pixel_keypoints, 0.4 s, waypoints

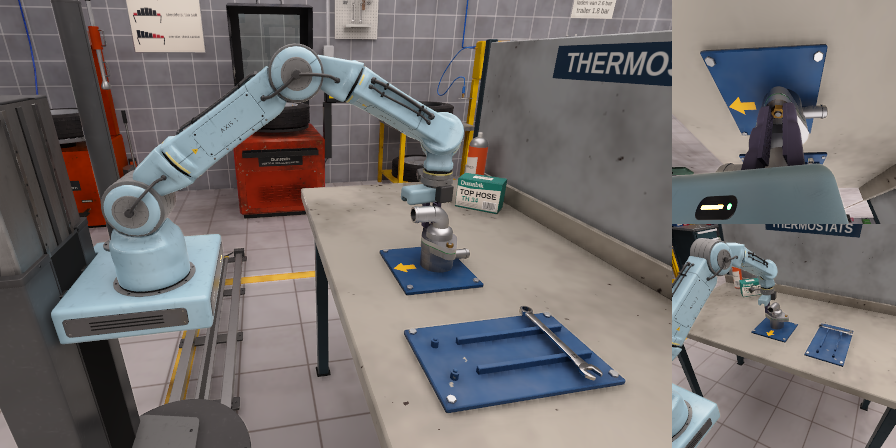R 222 -7 903, 0 92 39, 94 -14 32, 13. Base. Camera 440, 0 -92 -39

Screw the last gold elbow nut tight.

R601420496591494506600496486
